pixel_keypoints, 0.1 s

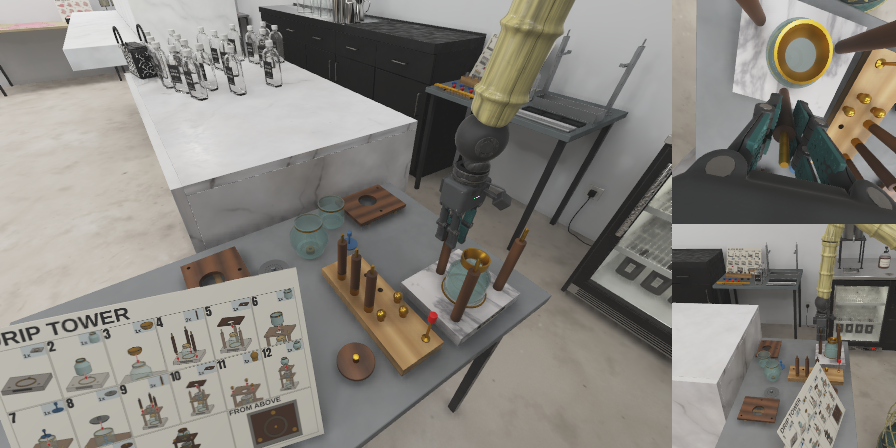R 259 23 698, 1 76 65, -84 36 -41, 18. Camera 1382, 0 -77 -64

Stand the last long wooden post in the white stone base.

R627447500621508504606520496
